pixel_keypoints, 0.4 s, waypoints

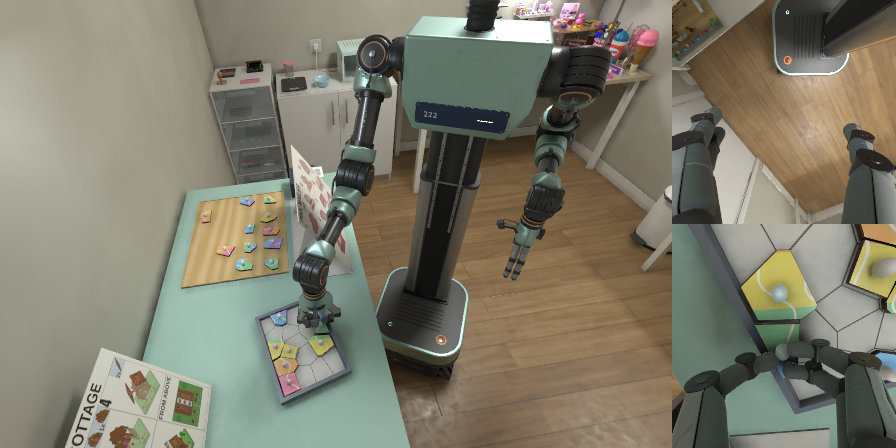R -47 283 1008, 6 72 69, -100 9 -1, 5, tips 0 -14 130, 12 11 131, -12 6 129. L 548 101 1076, 2 71 70, 43 -64 63, 126, tips 0 75 145, 12 -74 147, -12 -74 147. Base. Camera 930, -5 -72 -69

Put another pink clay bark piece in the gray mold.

R479611506485646505480647505t500503498i500496498m500500500 L689507500678524500673573500 B500500500
